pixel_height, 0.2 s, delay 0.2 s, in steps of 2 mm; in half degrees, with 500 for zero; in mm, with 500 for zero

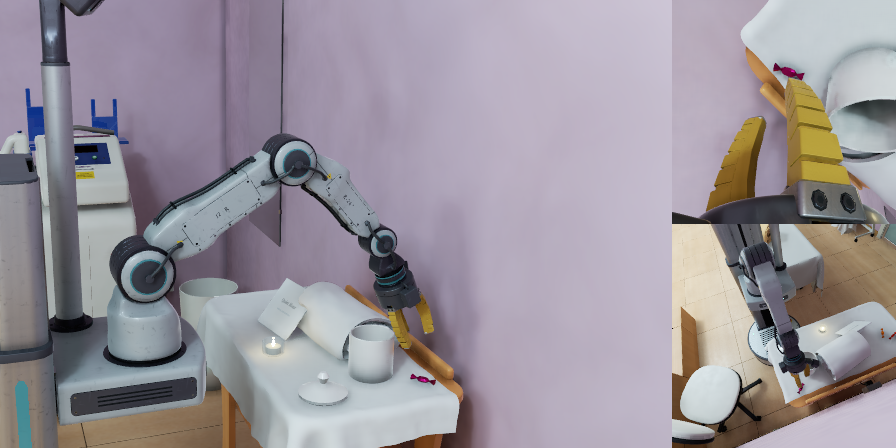R 189 701 1700, 37 92 16, -93 36 5, 47. Camera 1584, 1 26 97, 100 -3 0

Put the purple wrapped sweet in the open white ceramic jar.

R419350422492497516499
